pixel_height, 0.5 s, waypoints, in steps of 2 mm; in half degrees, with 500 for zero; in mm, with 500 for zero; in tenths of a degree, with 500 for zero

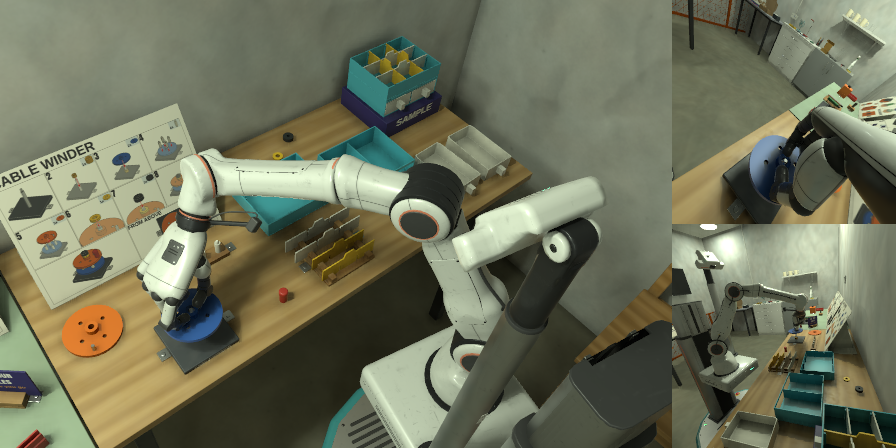R -214 1046 620, 6 100 -6, -51 -2 -86, 8, tips 25 45 154, 26 84 156, 9 64 89, -15 61 79, -31 60 72. Base. Camera 1913, 6 77 64, 100 -7 0

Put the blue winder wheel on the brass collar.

R191322417500500500492t501510496i502489495m500500500r500500500l501500500 B500500500
